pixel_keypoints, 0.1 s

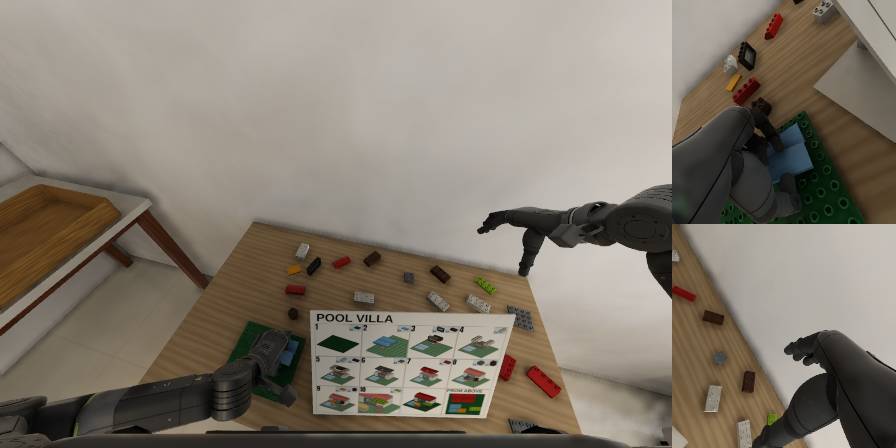R 367 54 494, 0 68 73, -26 -71 66, 96, tips 15 -12 123, 21 106 124, 4 106 125, -13 107 122, -28 104 102. L -151 367 624, 0 68 73, -26 71 -66, 16, tips 16 -25 107, 18 -67 109, 7 -45 63, -10 -43 56, -22 -41 51. Base. Head 0 47. Camera 725, 0 -68 -73

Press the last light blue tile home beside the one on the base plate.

R700476500t500500500i500500500r500500500l500500500 L437678509445702516447690500t500489495i501514494m500500500r500500500l500500500 B500500500
